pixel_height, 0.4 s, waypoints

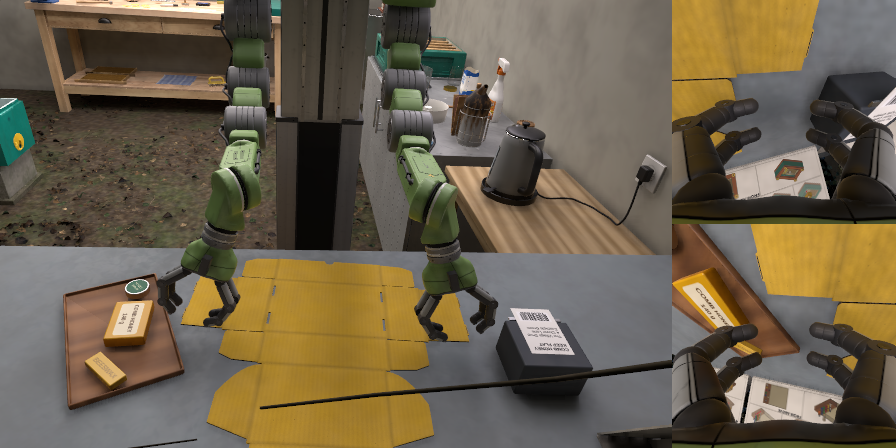R -226 617 632, -31 90 -31, 95 29 -12, 52, tips 18 -34 133, 18 34 134, -18 34 134, -18 -34 134. L 271 618 623, 30 90 -32, 95 -29 9, 52, tips 18 34 133, 18 -34 134, -18 -34 133, -18 34 133. Base. Camera 674, 3 54 84, 100 -6 0

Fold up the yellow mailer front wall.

R191327030498500500499t500500500i500500500m500500500r500500500 L457343030499500500499t500500500i500500500m500500500r500500500 B500500500
